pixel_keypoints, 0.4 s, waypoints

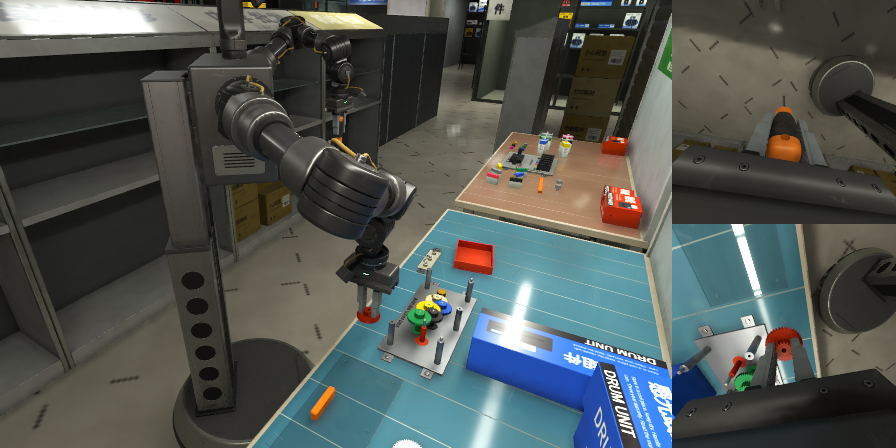R 73 189 898, -1 89 45, -86 -23 45, 21. L 12 -355 1528, -2 89 45, -53 37 -76, 33. Base. Camera 661, 2 -89 -45

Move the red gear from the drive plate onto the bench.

R528594534531661537523656527 L503310500501360508504358492 B500500501
